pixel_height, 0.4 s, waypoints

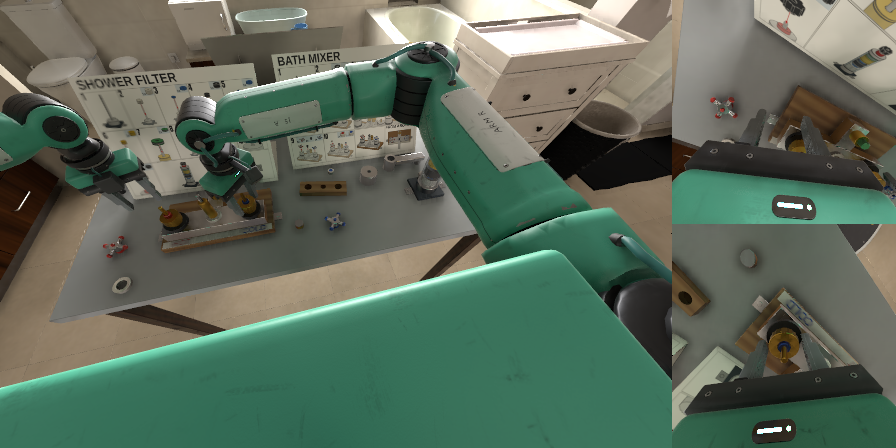R -222 441 341, 1 100 0, -40 0 -92, 50. L -468 430 338, 0 100 1, 86 -1 51, 52. Base. Camera 525, 0 85 53, 100 0 0

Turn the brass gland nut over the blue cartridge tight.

R245201084500502500481 L142199095500500500500 B500500500
